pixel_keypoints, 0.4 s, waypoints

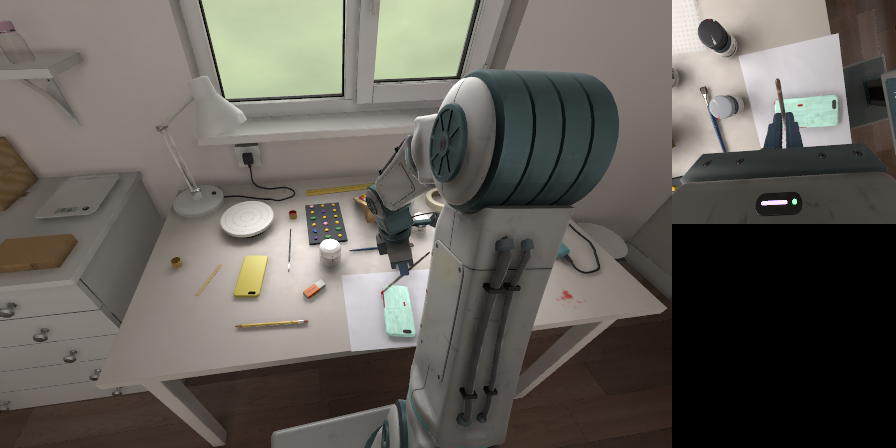R 163 107 718, 28 71 64, -3 67 -74, 5. Base. Head -11 42. Camera 1421, 0 -74 -67

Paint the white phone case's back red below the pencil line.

R559506517566555510566563517 B500500500
